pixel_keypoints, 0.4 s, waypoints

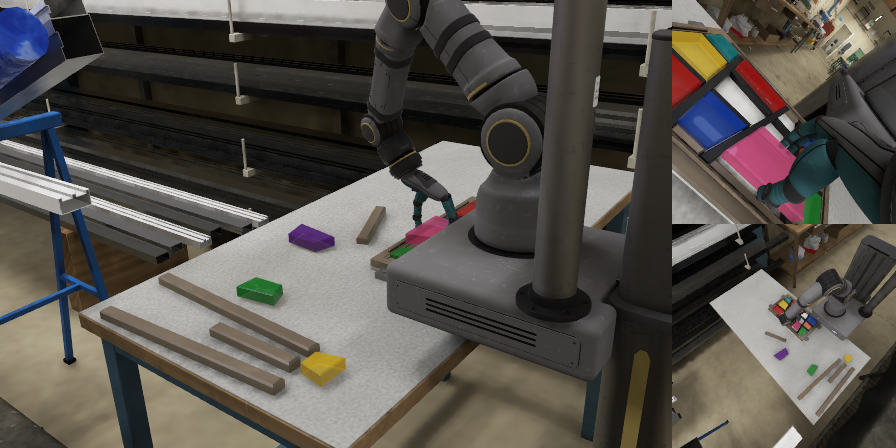R 186 5 1301, 5 92 40, 78 21 -59, 51, tips 12 7 105, 17 70 106, 3 71 105. Base. Camera 575, -4 -92 -39

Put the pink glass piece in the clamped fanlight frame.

R595426504583509501608519508t502514498i500492499m500495499
